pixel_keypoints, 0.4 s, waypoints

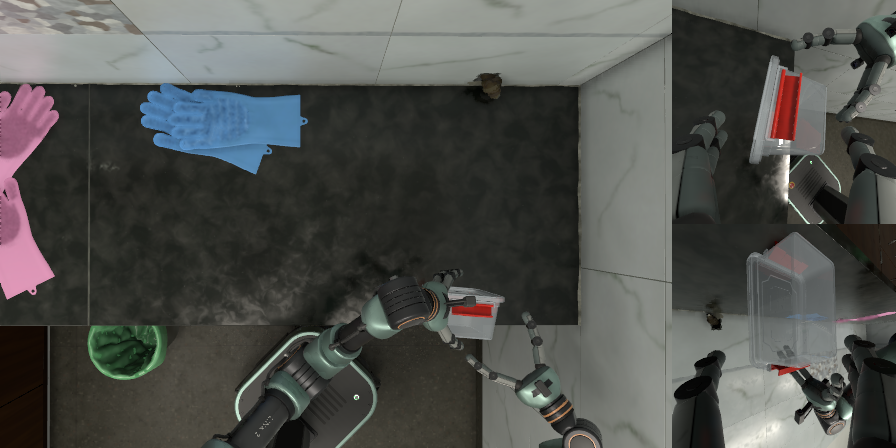R 344 243 1026, -56 -75 35, -80 60 -1, 126, tips 0 -75 145, 12 74 147, -12 74 147. L 242 171 991, 56 18 81, 2 97 -23, 126, tips 0 73 145, 12 -72 147, -12 -72 147. Camera 1198, 1 0 -100

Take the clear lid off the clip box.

R708756494t500500501i500500500m500500500 L601628532621685533623580525t500499501i500500500m500500500
